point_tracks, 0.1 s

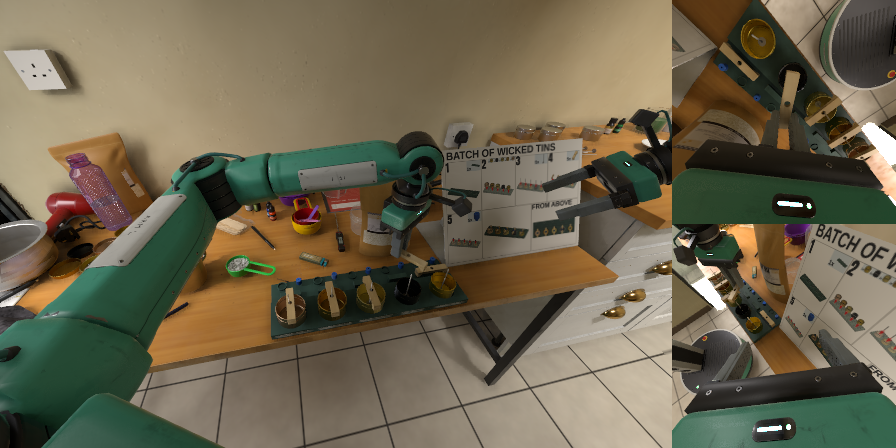R 449 -51 523, -72 34 60, 35 -58 74, 100. L 138 53 560, 0 79 62, -68 46 -58, 15. Base. Head 18 38. Camera 517, 0 -79 -62
0: (641.0, 170.6, 0.451)
1: (565.2, 214.3, 0.479)
2: (548.2, 184.2, 0.568)
10: (407.7, 201.2, 0.486)
11: (394.0, 251.7, 0.550)
12: (402.6, 243.5, 0.570)
base: (0.000, 0.000, 0.000)
head: (0.313, 0.662)

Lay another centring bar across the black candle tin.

0: (640.9, 170.6, 0.451)
1: (565.1, 214.2, 0.479)
2: (548.1, 184.1, 0.568)
10: (408.8, 202.6, 0.484)
11: (396.0, 251.0, 0.553)
12: (402.2, 247.0, 0.563)
head: (0.311, 0.663)
